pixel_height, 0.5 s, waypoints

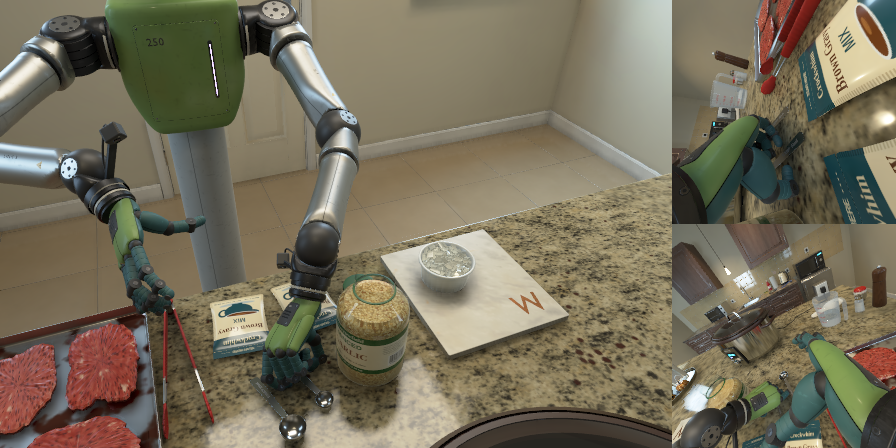R -204 477 543, 89 46 -5, -5 -1 -100, 96, tips 16 -36 106, 21 130 107, 4 130 108, -13 131 104, -31 125 83. L -54 694 491, 32 87 -37, 75 0 66, 18, tips 17 -24 106, 17 -70 107, 6 -44 74, -10 -40 66, -22 -39 60. Camera 693, 0 61 80, 100 0 0

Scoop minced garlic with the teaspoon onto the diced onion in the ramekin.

R193258216t500500500i500500500m500499501r500500500l500501500 L301380000500500500492t500495500i500508500m500500500r500500500l500500500
